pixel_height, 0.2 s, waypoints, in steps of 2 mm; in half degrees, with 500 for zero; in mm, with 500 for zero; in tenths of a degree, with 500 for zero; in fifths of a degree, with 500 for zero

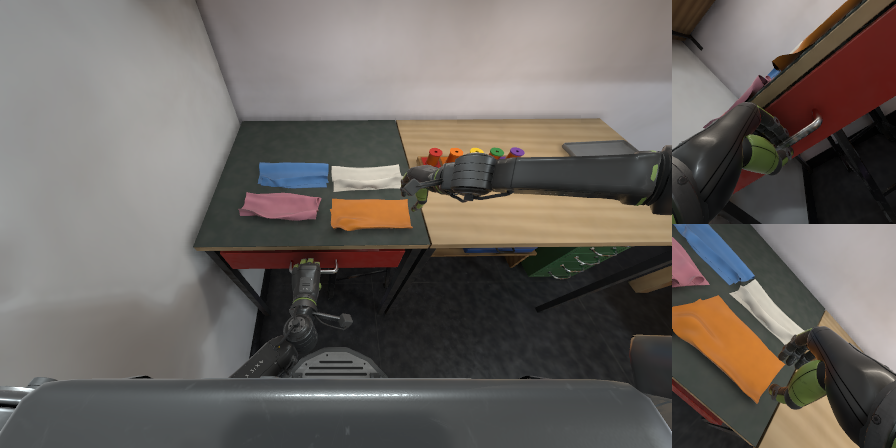R 200 478 421, -1 100 6, -25 -6 97, 38, tips 15 21 124, 21 73 125, 4 73 125, -13 74 121, -28 75 110. L -65 674 298, -1 84 54, 0 54 -84, 0, tips 16 -42 122, 20 -56 124, 5 -56 125, -12 -59 121, -27 -58 109. Base. Head 0 54. Camera 1406, 0 81 58, 100 0 0

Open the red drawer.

R409199464500500500501t500500500i500499500m500500500r500500500l500500500 L314273367500500499500t503476487i499515494m500506497r500503499l501502500 B500500500
